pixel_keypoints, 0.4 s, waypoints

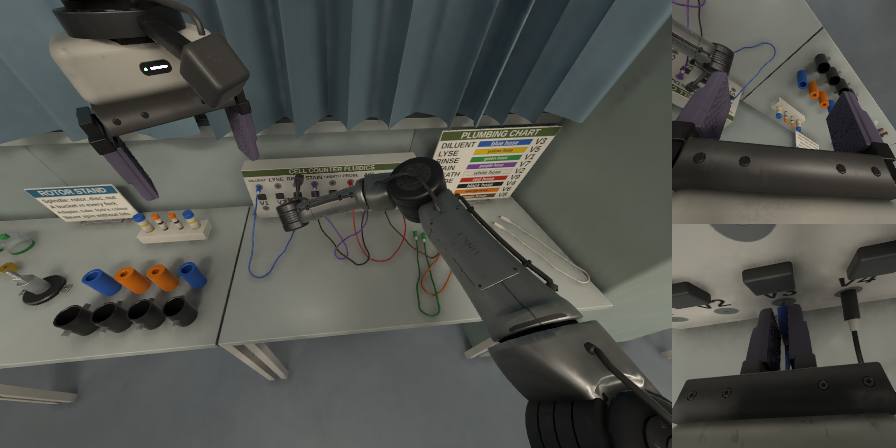R -129 -52 776, -7 -17 98, 100 -7 6, 12. L -143 -66 235, 0 67 74, -76 48 -44, 94. Base. Camera 606, 0 -67 -74

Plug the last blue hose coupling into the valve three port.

R459477506459472505466472504 L282161506302434505414377504 B500500500
